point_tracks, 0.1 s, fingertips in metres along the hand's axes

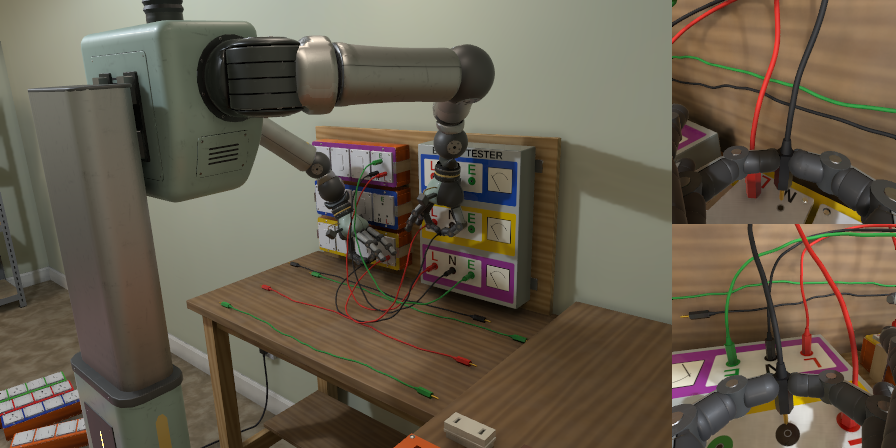R 256 23 1381, -2 89 45, -74 -31 60, 5, tips 0 -13 129, 23 79 145, 0 10 131, -23 79 145. L 93 107 1578, 46 89 -5, -56 33 76, 5, tips 0 13 129, 23 -79 145, 0 -10 131, -23 -79 144. Base. Camera 626, -6 -96 -28
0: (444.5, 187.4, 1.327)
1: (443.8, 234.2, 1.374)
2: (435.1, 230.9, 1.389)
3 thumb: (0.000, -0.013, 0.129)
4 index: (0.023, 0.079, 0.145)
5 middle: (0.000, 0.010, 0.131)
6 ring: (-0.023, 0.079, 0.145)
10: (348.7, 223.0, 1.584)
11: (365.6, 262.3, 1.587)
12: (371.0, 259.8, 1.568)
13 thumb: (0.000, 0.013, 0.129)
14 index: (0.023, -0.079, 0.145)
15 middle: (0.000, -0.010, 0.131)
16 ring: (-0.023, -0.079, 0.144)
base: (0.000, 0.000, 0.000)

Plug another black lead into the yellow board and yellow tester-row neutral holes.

0: (445.2, 187.1, 1.330)
1: (443.8, 233.3, 1.379)
2: (436.9, 230.7, 1.391)
3 thumb: (0.000, 0.008, 0.112)
4 index: (0.023, 0.078, 0.145)
5 middle: (0.000, -0.022, 0.101)
6 ring: (-0.023, 0.079, 0.144)
10: (349.7, 222.7, 1.587)
11: (367.0, 261.8, 1.588)
12: (371.3, 259.8, 1.572)
13 thumb: (0.000, -0.008, 0.112)
14 index: (0.023, -0.078, 0.145)
15 middle: (0.000, 0.023, 0.101)
16 ring: (-0.023, -0.078, 0.145)
